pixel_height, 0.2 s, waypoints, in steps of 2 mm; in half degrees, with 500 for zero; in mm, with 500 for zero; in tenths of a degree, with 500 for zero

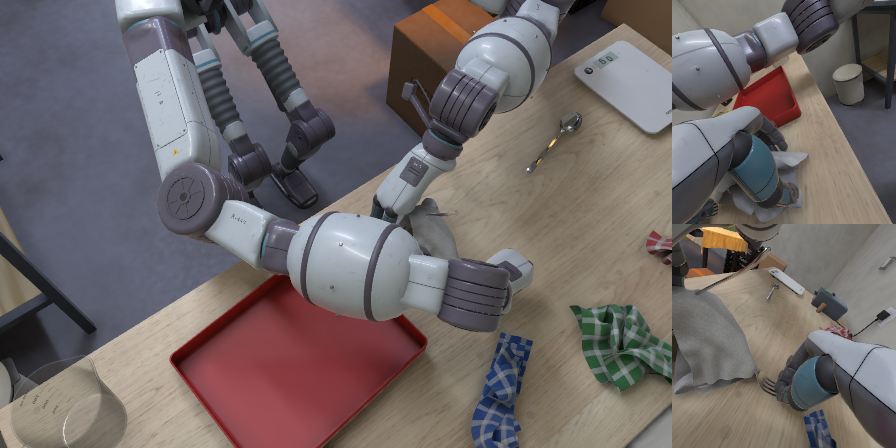R 257 920 387, 1 100 0, 79 -1 61, 0, tips 20 50 153, 30 59 152, 7 55 149. L 105 904 532, 0 100 0, 64 0 77, 59, tips 21 -18 153, 30 -97 155, 6 -98 155. Base. Camera 1790, 0 87 50, 100 0 0

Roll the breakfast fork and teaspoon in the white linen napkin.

R483306421500500501500t506534484i499484492m500500501 L394220441500500500501t500500501i501500500 B500500500
